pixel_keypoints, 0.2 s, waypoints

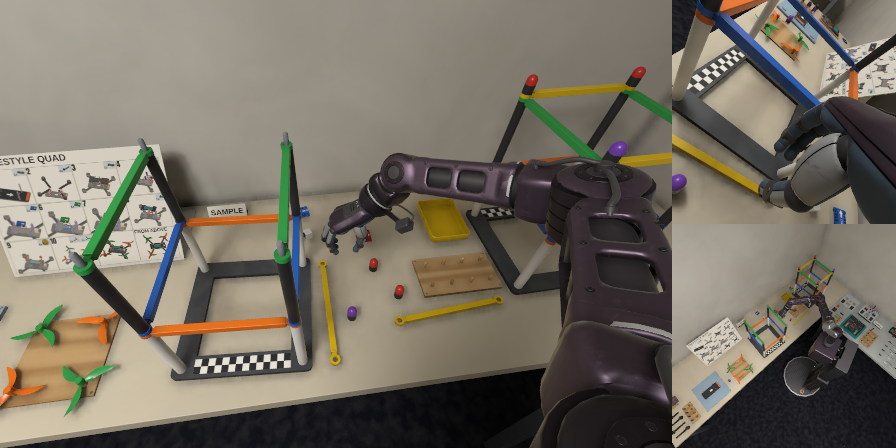R 20 49 673, 1 69 73, -100 4 -3, 28, tips 13 19 104, 17 60 105, 4 60 105, -11 60 102, -23 61 92. Base. Head -23 47. Camera 1478, 0 -68 -73

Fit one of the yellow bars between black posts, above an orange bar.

R502514547514568542489571540t500500500i500500500m500500500r500500500l500500500 B500500500 E500501
